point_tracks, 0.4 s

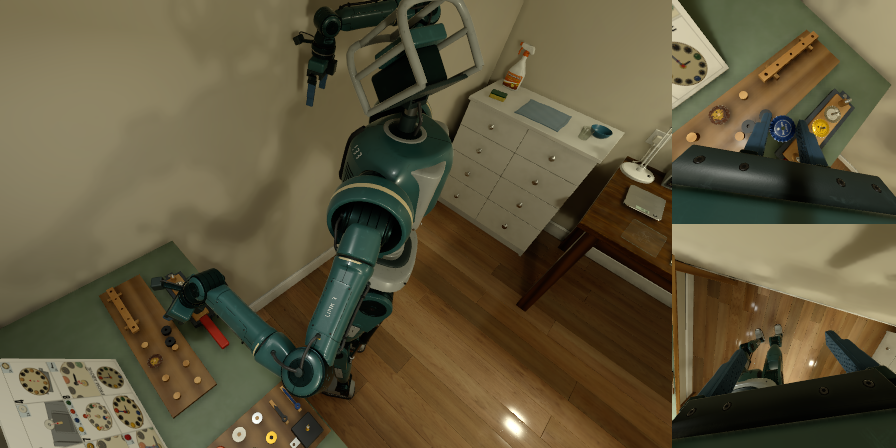R -62 -412 1104, -19 63 75, 29 -70 66, 110. L -426 222 917, -66 41 63, 20 -71 68, 35. Base. Camera 1810, 11 -67 -73
0: (321.3, 54.0, 1.014)
1: (308.4, 101.7, 1.061)
2: (321.8, 82.9, 1.147)
10: (190.4, 294.8, 0.842)
11: (177.3, 298.9, 0.936)
12: (166.4, 317.3, 0.898)
base: (0.000, 0.000, 0.000)

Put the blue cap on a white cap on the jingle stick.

10: (188.6, 268.0, 0.898)
11: (178.6, 272.8, 0.996)
12: (167.2, 287.0, 0.962)
base: (0.000, 0.000, -0.001)
